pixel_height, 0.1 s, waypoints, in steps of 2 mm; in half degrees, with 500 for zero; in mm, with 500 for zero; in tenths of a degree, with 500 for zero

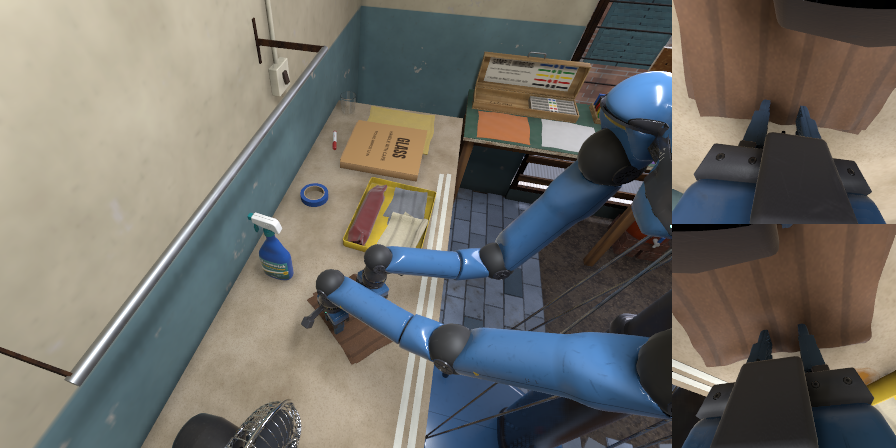R 92 990 550, -6 100 -3, -52 0 85, 39. L -14 990 483, 3 100 2, 52 0 -85, 39. Base. Camera 1845, -1 75 66, 100 1 0

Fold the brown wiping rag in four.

R367302425499500501499 L333322426501499499499 B500500500
